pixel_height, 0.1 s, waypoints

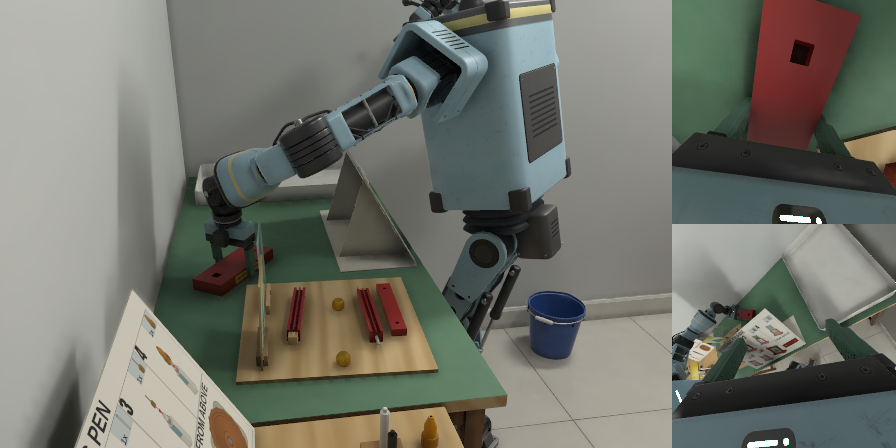R 187 187 1882, -68 68 -27, 7 43 90, 110. L -251 636 1288, 5 100 8, 90 -1 -43, 80. Base. Camera 652, 0 38 93, 100 1 0

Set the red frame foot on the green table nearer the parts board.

R397046466500500500500 L234265018500500500530 B500500500
